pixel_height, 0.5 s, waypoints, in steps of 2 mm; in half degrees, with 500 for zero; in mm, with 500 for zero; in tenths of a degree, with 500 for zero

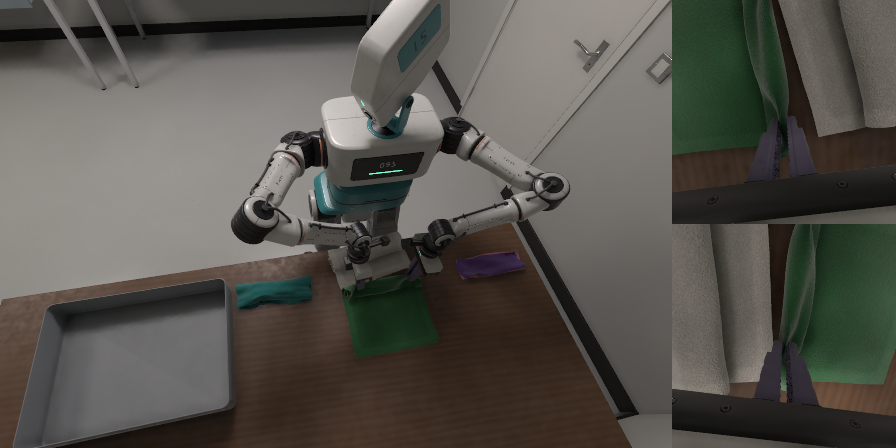R 146 1043 392, 14 98 -16, 20 -19 -96, 7. L 323 1044 426, -9 99 -10, -20 8 98, 10. Base. Camera 1888, 5 86 51, 100 -6 0

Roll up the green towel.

R359281426534500506498 L410273426531501507495 B500500500
